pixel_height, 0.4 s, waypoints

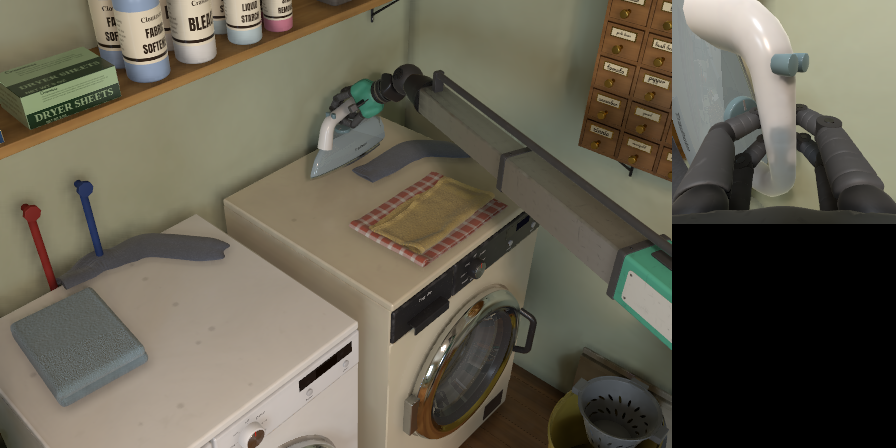R -11 903 1682, -68 57 46, -47 -82 32, 0, tips 18 -12 145, 18 -4 142, -18 4 145, -18 -5 145. Camera 1062, -1 60 80, 100 2 0

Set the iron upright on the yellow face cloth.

R380130161499507501500t500532480i500467470m500458464r500543465
